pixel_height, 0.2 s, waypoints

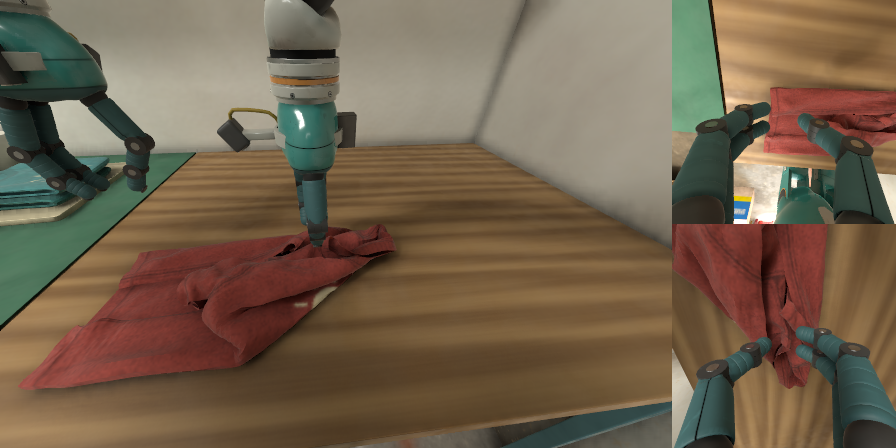R -27 178 233, 0 100 3, -15 -3 99, 26, tips 0 -22 146, 12 21 147, -12 21 147. L -268 121 245, 0 100 -1, 99 0 15, 30, tips 0 24 145, 12 -23 147, -12 -23 146. Base. Head 14 37. Camera 253, 0 61 80, 100 0 0

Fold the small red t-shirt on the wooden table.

R320230064506500501499t500500500m500500500 L111180131500500500501t500501500i500500500m500500500 B500500500 E500500
